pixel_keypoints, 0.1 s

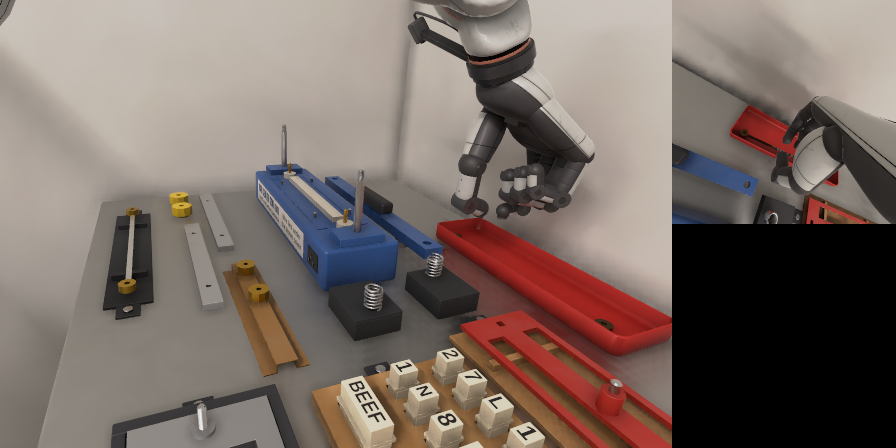R 201 -6 554, -18 90 40, 93 3 37, 6, tips 25 47 155, 25 88 157, 9 62 105, -14 57 94, -30 55 85. Base. Camera 266, 5 -93 -38

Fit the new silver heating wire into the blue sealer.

R638322532610458529623457526t500501500i500499500m500500499r500500500l500500500 B500500500
